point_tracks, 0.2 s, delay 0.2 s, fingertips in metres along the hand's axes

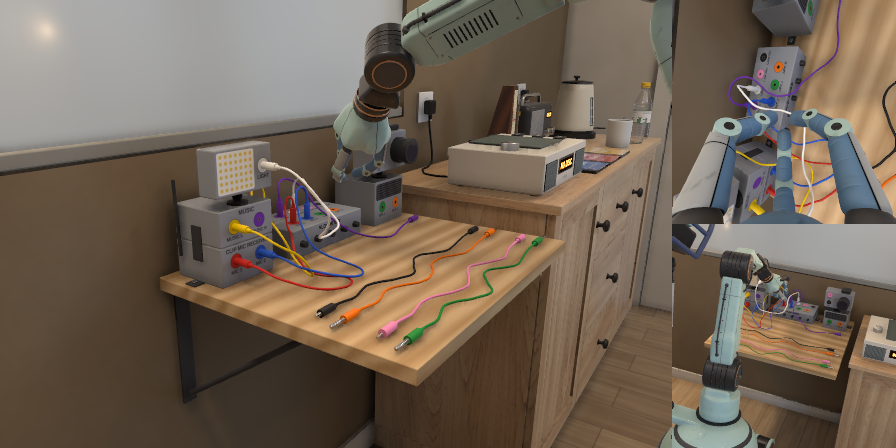R 21 -98 998, -22 56 80, 41 80 -44, 17, tips 0 -17 147, 14 8 147, -14 9 147. Base. Camera 348, 0 -96 -28
0: (364.4, 121.4, 0.901)
1: (342.3, 160.6, 1.006)
2: (351.1, 176.2, 0.989)
3 thumb: (0.000, -0.017, 0.147)
4 index: (0.014, 0.008, 0.147)
5 middle: (-0.014, 0.009, 0.147)
base: (0.000, 0.000, 0.000)

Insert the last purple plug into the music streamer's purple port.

0: (379.5, 144.2, 1.002)
1: (378.4, 176.7, 1.112)
2: (379.8, 191.9, 1.092)
4 index: (0.015, 0.009, 0.147)
